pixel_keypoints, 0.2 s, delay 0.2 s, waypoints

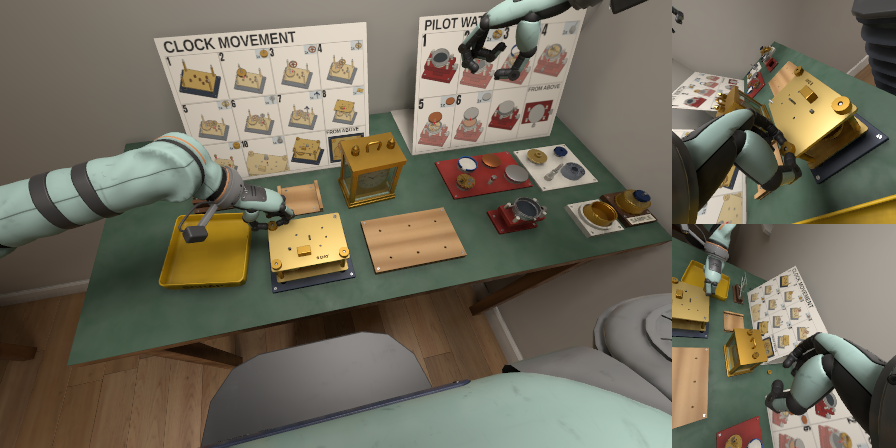R 218 -217 400, 0 58 81, -82 -47 33, 12, tips 14 22 90, 14 56 92, 6 36 62. L -119 3 519, -2 52 85, -95 25 -17, 6, tips 15 -25 90, 16 -51 92, 6 -37 55. Base. Head -12 53. Camera 533, 2 -52 -86

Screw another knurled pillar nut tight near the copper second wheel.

R693127500658285498633274502t500500500i500500500m500500500 L423442497432503501443501496t501484492i503517489m500500499 B500500500
